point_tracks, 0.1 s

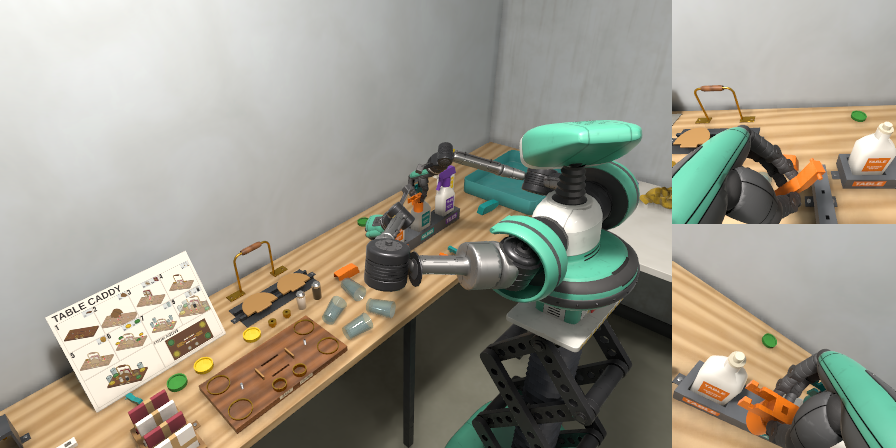R 302 -100 1749, 7 85 52, -61 -38 70, 19, tips 15 27 124, 24 60 126, 6 61 125, -10 43 56, -22 42 51. L 158 31 1543, 32 45 83, 87 20 -44, 9, tips 16 -31 125, 24 -55 126, 7 -56 125, -10 -43 56, -22 -42 51. Base. Camera 1100, -7 -85 -52
0: (417.7, 166.1, 1.686)
1: (420.9, 197.7, 1.735)
2: (413.2, 194.1, 1.762)
3: (0.015, 0.027, 0.124)
4: (0.024, 0.060, 0.126)
5: (0.006, 0.061, 0.125)
6: (-0.010, 0.043, 0.056)
7: (-0.022, 0.042, 0.051)
10: (374.4, 215.5, 1.443)
11: (387.8, 233.6, 1.536)
12: (379.6, 231.7, 1.549)
13: (0.016, -0.031, 0.125)
14: (0.024, -0.055, 0.126)
15: (0.007, -0.056, 0.125)
16: (-0.010, -0.043, 0.056)
17: (-0.022, -0.042, 0.051)
base: (0.000, 0.000, 0.000)

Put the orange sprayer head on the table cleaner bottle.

0: (404.4, 158.3, 1.670)
1: (406.4, 189.7, 1.725)
2: (401.4, 187.6, 1.741)
3: (0.018, 0.046, 0.119)
4: (0.022, 0.049, 0.122)
5: (0.005, 0.053, 0.121)
10: (374.4, 215.5, 1.443)
11: (386.5, 233.3, 1.538)
12: (380.9, 232.0, 1.547)
13: (0.018, -0.045, 0.121)
14: (0.022, -0.047, 0.123)
15: (0.006, -0.050, 0.122)
16: (-0.010, -0.042, 0.056)
17: (-0.021, -0.041, 0.051)
